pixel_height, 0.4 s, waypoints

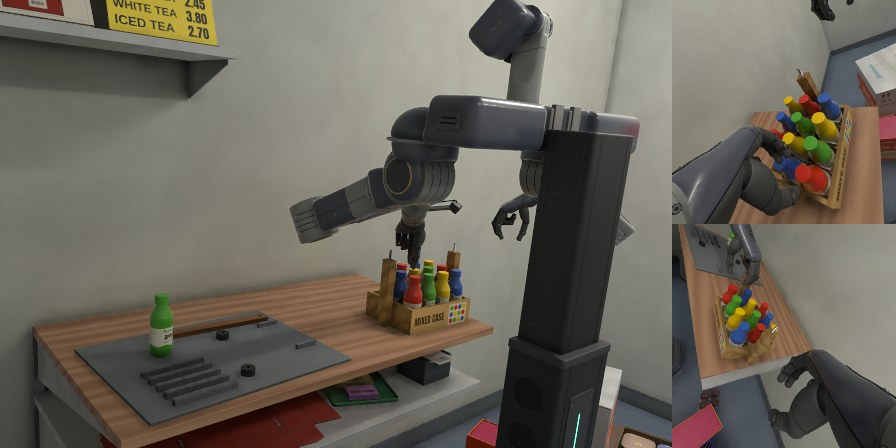R 559 318 1701, 0 100 0, -98 0 18, 38, tips 15 21 124, 24 73 125, 7 73 125, -9 40 66, -21 39 60. L 240 370 1492, 1 100 -1, -10 -1 -100, 40, tips 15 -19 124, 24 -74 125, 6 -74 125, -10 -41 61, -22 -40 54. Base. Camera 564, 1 19 98, 100 -8 0

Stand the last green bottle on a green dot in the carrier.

R509235246500500500501t500500500i500499500m500499500r500500499l500500499 L389238254500487500501t500501500i500500500m500500500r500500505l501501505 B500500500
